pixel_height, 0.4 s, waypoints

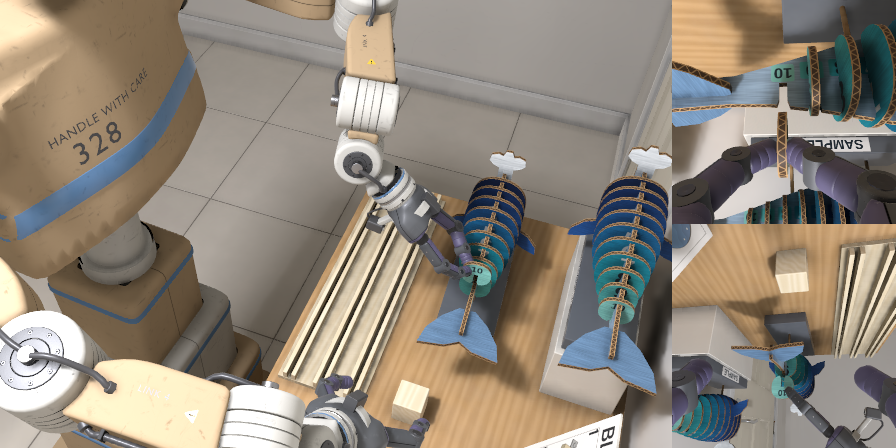R 58 799 457, 40 67 63, -84 0 55, 89, tips 0 -53 146, 0 53 146. L 193 829 706, 67 70 -25, 33 1 94, 0, tips 0 8 146, 0 -9 146. Base. Camera 1007, 0 73 69, 100 0 0

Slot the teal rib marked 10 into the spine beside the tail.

R381403208500500500499t500500500i500500500 L463269163498501500500t500487494i500519491 B500500500
